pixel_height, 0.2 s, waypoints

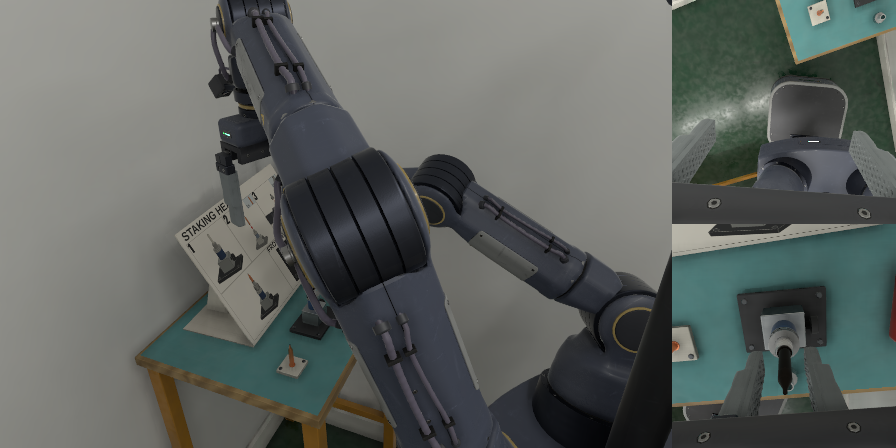R -82 615 880, 1 100 0, 41 0 91, 32. L -93 272 577, 0 100 0, 74 0 67, 110. Base. Camera 736, -2 47 88, 100 5 0

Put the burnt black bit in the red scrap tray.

R311279121501500501475 L275200464 B500500500
